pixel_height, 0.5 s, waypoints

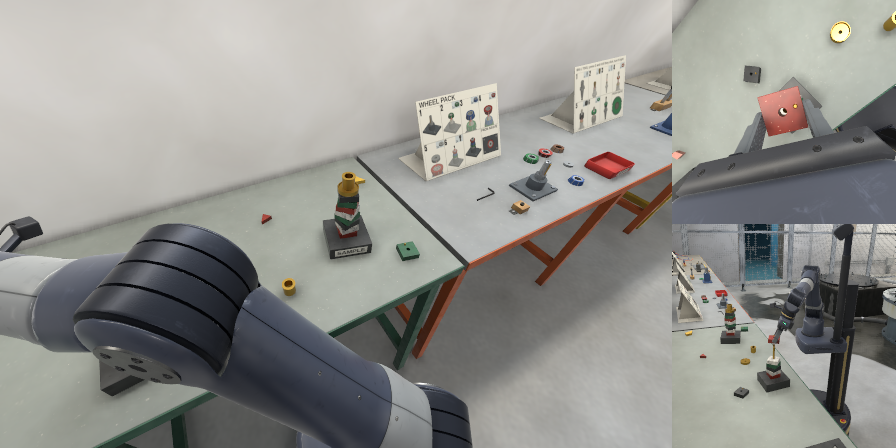R -456 447 267, -4 91 41, 100 2 5, 54. Base. Camera 705, 0 70 71, 100 0 0

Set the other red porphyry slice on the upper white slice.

R084309219500500500490 B500500500
